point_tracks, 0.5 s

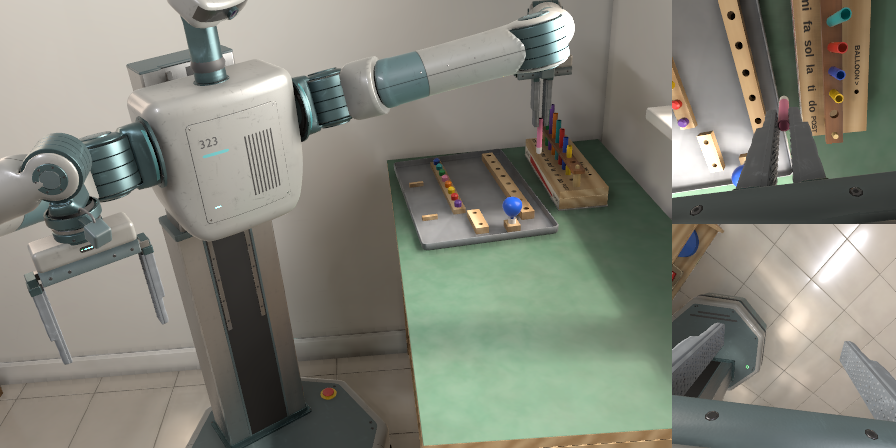R -316 155 940, 11 87 48, -84 34 -42, 128. L 515 -260 1663, 11 87 48, 99 -10 -3, 12. Base. Camera 833, -12 -87 -48
0: (89.0, 260.5, 0.882)
1: (162.9, 311.2, 0.970)
2: (60.7, 353.4, 0.909)
10: (541.2, 73.2, 1.605)
11: (545.6, 119.1, 1.662)
12: (532.9, 120.5, 1.663)
base: (0.000, 0.000, 0.000)

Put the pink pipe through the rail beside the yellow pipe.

0: (89.0, 260.3, 0.883)
1: (162.9, 311.1, 0.970)
2: (60.6, 353.1, 0.909)
10: (575.3, 61.8, 1.557)
11: (576.5, 109.9, 1.613)
12: (568.2, 110.7, 1.614)
